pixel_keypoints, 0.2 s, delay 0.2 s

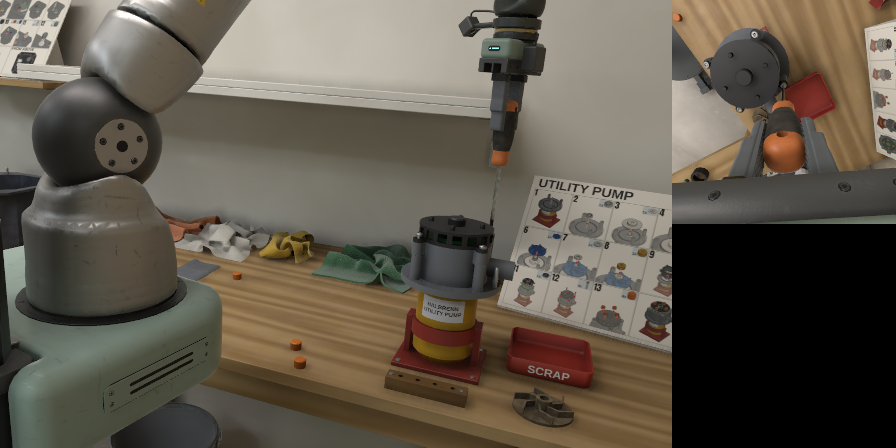R 261 -158 885, -6 97 25, 70 -14 70, 31. Base. Camera 448, 7 -97 -25

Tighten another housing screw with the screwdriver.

R675231501658352505672351498
